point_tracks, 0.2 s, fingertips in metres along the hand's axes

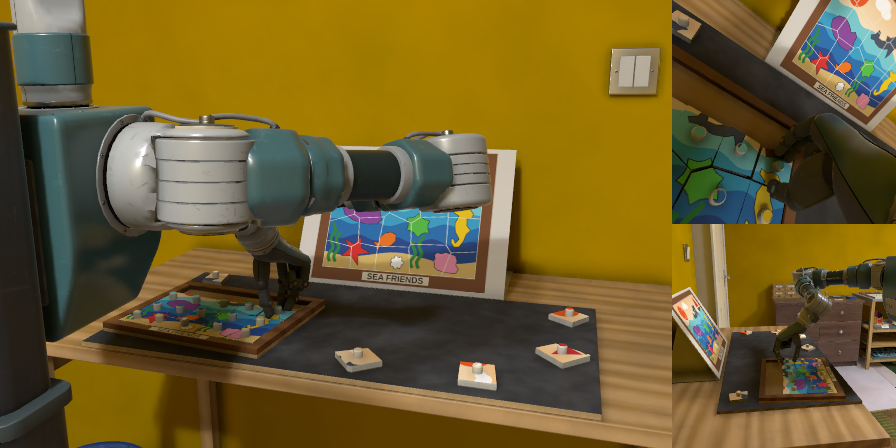R -99 138 1146, 2 97 22, 51 -20 84, 29, tips 15 24 124, 23 68 125, 6 67 125, -10 40 61, -22 40 55. Base. Camera 432, -2 -97 -23
0: (274.0, 235.6, 1.119)
1: (268.0, 309.0, 1.125)
2: (284.7, 300.3, 1.166)
3 thumb: (0.015, 0.024, 0.124)
4 index: (0.023, 0.068, 0.125)
5 middle: (0.006, 0.067, 0.125)
6 ring: (-0.010, 0.040, 0.061)
7 little: (-0.022, 0.040, 0.055)
base: (0.000, 0.000, 0.000)

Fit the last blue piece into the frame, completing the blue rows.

0: (274.1, 235.7, 1.119)
1: (268.1, 309.0, 1.126)
2: (284.7, 300.4, 1.167)
3 thumb: (0.015, 0.026, 0.124)
4 index: (0.024, 0.070, 0.125)
5 middle: (0.006, 0.068, 0.126)
6 ring: (-0.010, 0.040, 0.063)
7 little: (-0.022, 0.039, 0.059)
